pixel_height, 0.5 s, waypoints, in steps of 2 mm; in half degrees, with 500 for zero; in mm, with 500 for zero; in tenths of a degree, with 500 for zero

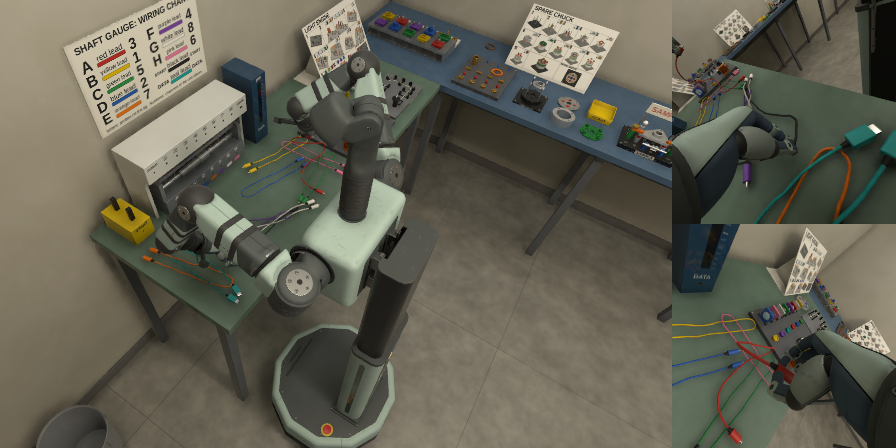R -17 1050 1203, -3 100 1, 31 0 95, 3, tips 14 26 91, 16 46 93, 6 38 53, -8 36 47. L -239 1211 767, 18 97 -19, -71 0 -70, 0, tips 11 -37 105, 14 -43 105, 5 -38 53, -8 -36 47. Base. Camera 2106, 7 79 62, 100 -8 0

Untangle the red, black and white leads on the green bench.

R285161504507537514497t501516490i504483488m500500500r500499501 L228263447t504474489i505523489m500500500r500501501 B500500500
